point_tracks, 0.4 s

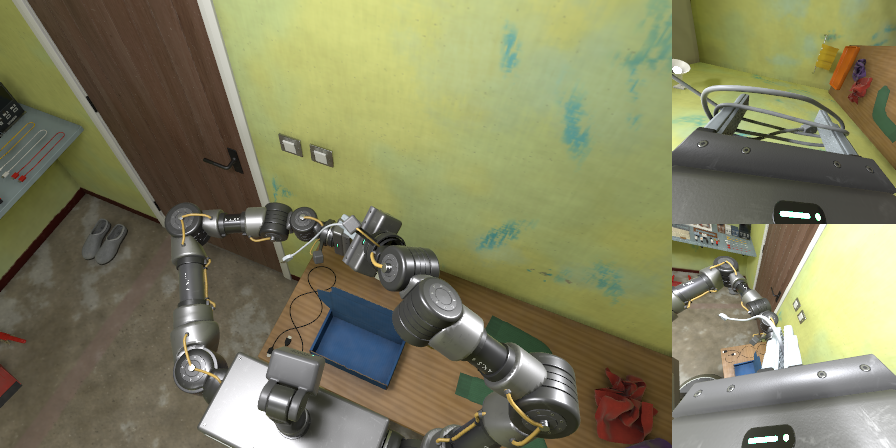R 21 -2 942, -44 -35 83, 46 -88 -13, 3. L 112 68 1209, 91 32 -26, 6 51 86, 93. Base. Camera 1793, -5 -52 -85
0: (378.3, 246.2, 0.843)
1: (343.2, 227.2, 0.944)
2: (348.7, 216.6, 0.941)
10: (335.9, 234.7, 1.240)
11: (380.0, 261.2, 1.258)
12: (380.9, 239.6, 1.161)
base: (0.000, 0.000, 0.000)

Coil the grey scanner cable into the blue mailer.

0: (348.2, 276.5, 0.886)
1: (343.4, 257.5, 1.004)
2: (343.9, 248.3, 0.998)
10: (346.1, 217.3, 1.281)
11: (388.5, 243.3, 1.300)
12: (390.7, 220.4, 1.203)
